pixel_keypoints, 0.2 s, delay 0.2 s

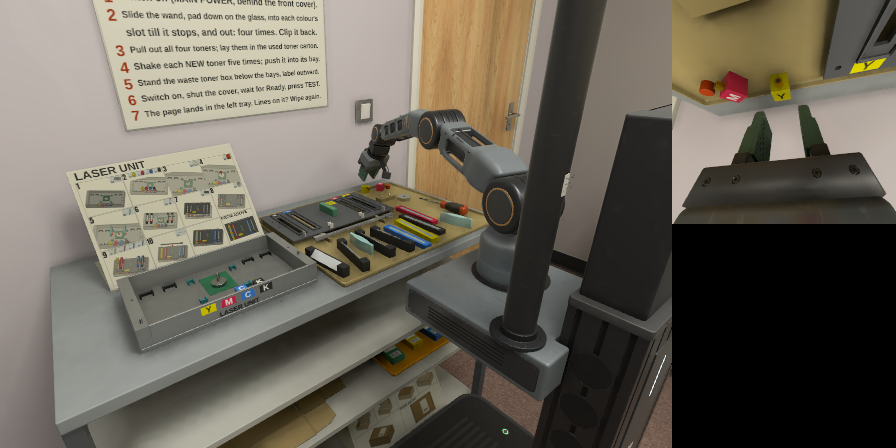R 118 -187 1441, -25 62 74, -83 26 -49, 36. Base. Camera 495, -4 -91 -40

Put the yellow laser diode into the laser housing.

R540394505536428505524431505 B500500500
